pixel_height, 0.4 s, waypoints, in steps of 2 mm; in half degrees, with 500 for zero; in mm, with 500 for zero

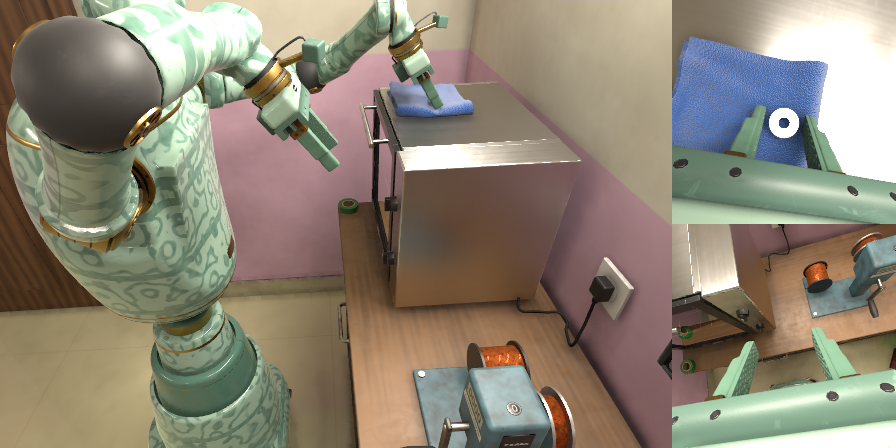R -22 299 590, 59 81 1, 3 0 -100, 61. L 207 346 922, 52 85 2, 4 0 -100, 42. Camera 1557, -2 60 80, 100 4 0

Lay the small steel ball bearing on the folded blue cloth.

R328150629 L432094610500501501501
